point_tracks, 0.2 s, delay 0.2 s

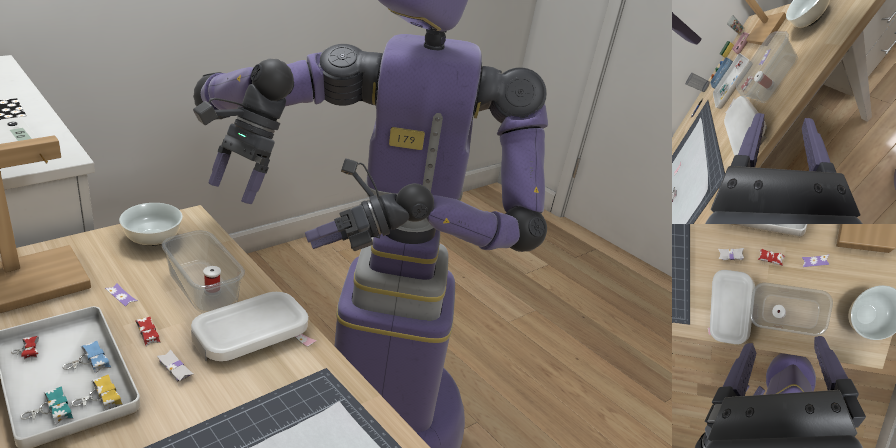R -164 -58 1039, -37 92 13, -75 -38 54, 68. L -35 25 1113, -94 34 3, 12 24 96, 44. Camera 1413, 7 -86 -51
0: (258.4, 114.4, 1.023)
1: (250.2, 196.0, 1.015)
2: (213.0, 176.4, 1.062)
10: (381.3, 213.4, 1.110)
11: (317.2, 241.6, 1.144)
12: (311.6, 233.5, 1.083)

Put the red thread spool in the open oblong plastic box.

done
